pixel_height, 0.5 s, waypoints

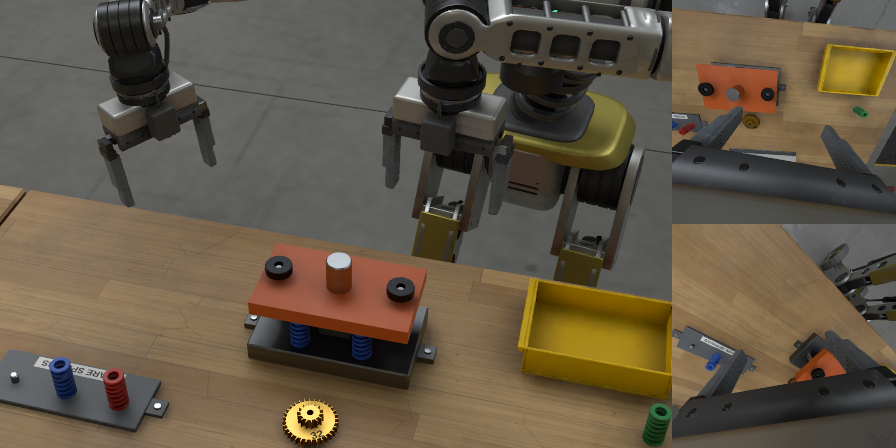R -219 784 1036, 13 99 -5, 80 -7 59, 110. L 115 700 899, 0 100 0, 92 0 -40, 110. Base. Camera 972, 0 64 77, 100 1 0

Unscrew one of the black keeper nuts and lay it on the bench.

R170175210507518514500 L442188271 B500500500
